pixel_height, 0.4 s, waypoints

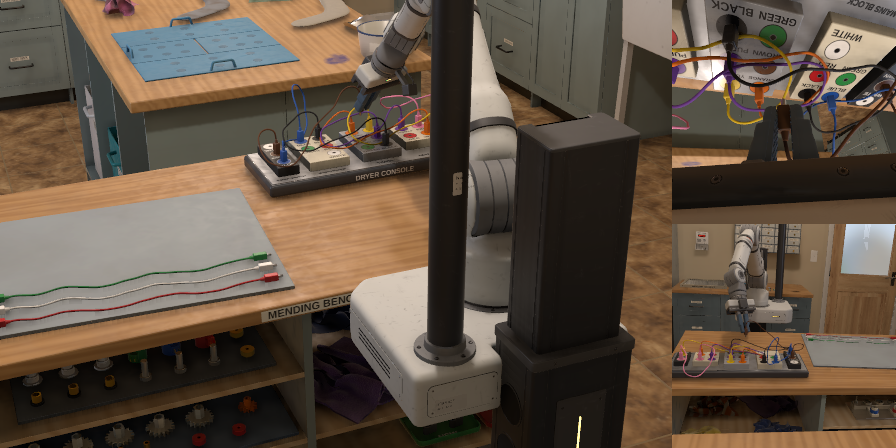R 40 781 2199, -38 83 42, -75 -1 -67, 11. Base. Camera 937, -1 44 90, 100 2 0

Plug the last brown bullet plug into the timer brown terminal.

R360109130500500500489
